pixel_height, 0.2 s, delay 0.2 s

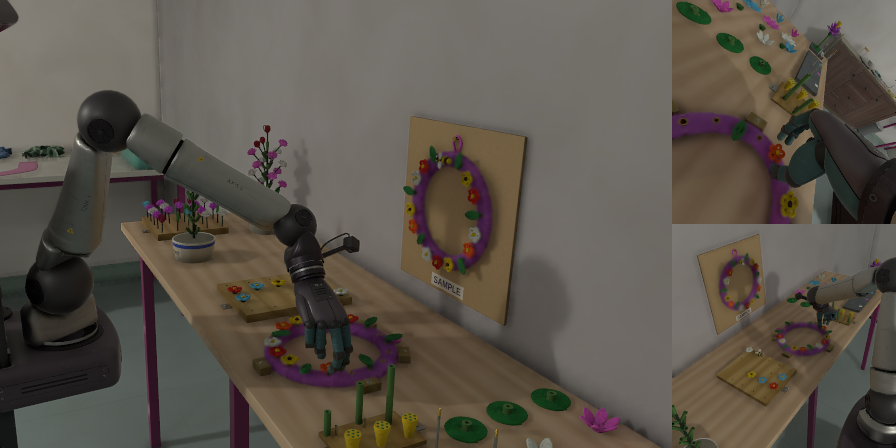R 6 506 977, 0 100 0, 48 0 -88, 37, tips 14 20 125, 24 72 126, 6 73 126, -10 42 62, -22 41 57. Base. Camera 557, 1 26 96, 100 -3 0

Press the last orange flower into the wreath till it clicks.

R328355055500500500499t501501500i500499500m500500500r500500503l500499502 B500500500
